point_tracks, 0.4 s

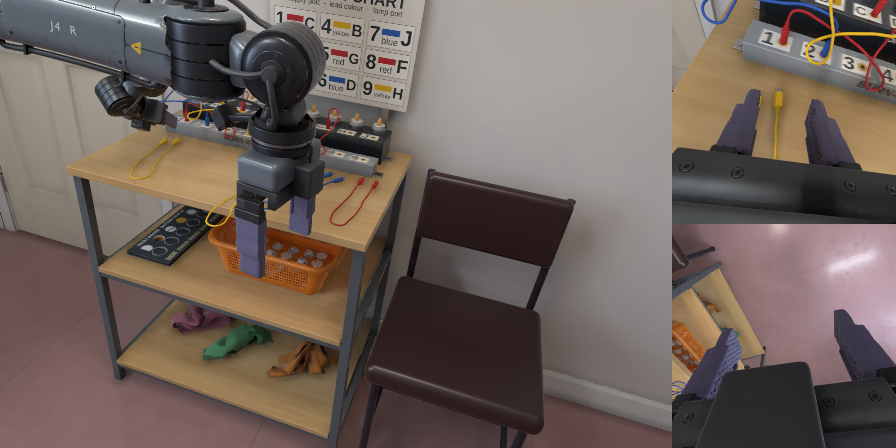R -69 22 586, -9 85 52, -45 43 -78, 94. L -444 -265 1269, 13 5 99, 98 16 -14, 46. Base. Camera 564, 9 -85 -52
0: (280.6, 147.7, 0.524)
1: (301.3, 221.0, 0.631)
2: (248.9, 265.5, 0.542)
10: (137.4, 106.6, 1.150)
11: (173.9, 121.3, 1.264)
12: (150.1, 118.0, 1.273)
base: (0.000, 0.000, 0.000)

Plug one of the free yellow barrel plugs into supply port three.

0: (281.0, 147.6, 0.524)
1: (301.7, 220.9, 0.631)
2: (249.4, 265.3, 0.542)
10: (137.5, 114.0, 1.159)
11: (173.9, 127.8, 1.273)
12: (150.5, 123.9, 1.283)
